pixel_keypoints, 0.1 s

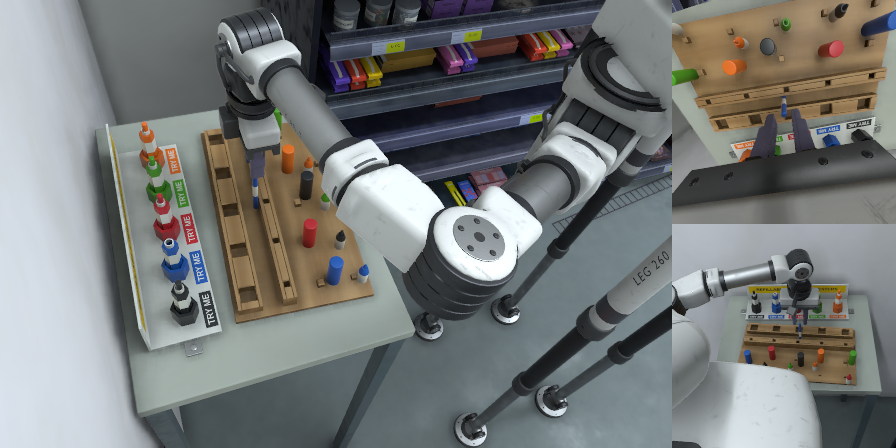R -125 -94 840, -10 57 82, 33 79 -51, 22. Base. Camera 776, 11 -56 -82

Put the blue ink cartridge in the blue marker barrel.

R417327508 B500500500
